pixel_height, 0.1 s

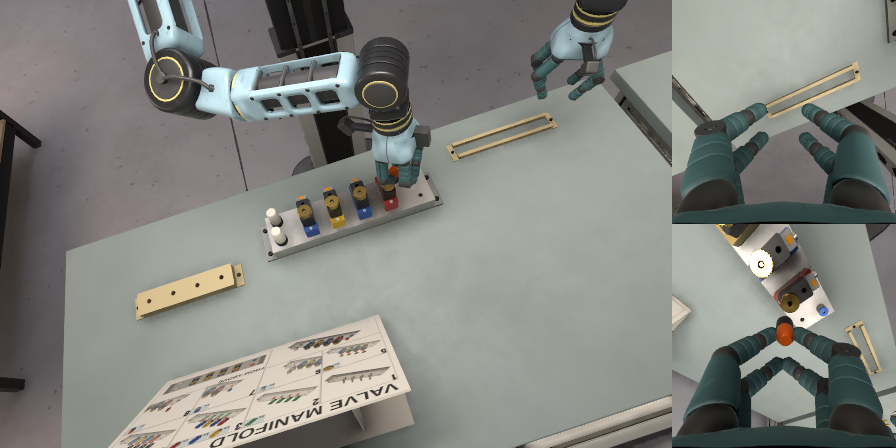R 36 594 379, 13 99 -4, 34 0 94, 12, tips 19 -13 131, 19 15 131, -19 4 128, -19 -7 129. L 326 591 540, 0 100 -1, -99 0 17, 35, tips 18 26 131, 19 -26 131, -19 -26 131, -19 26 131. Base. Camera 763, -12 89 43, 99 14 0

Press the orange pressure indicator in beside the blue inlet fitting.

R430172137499514499488t500513495i500479491m500489494r500512494 L557084171500500500501t500500500i500499500m500500500r500500500 B500500500
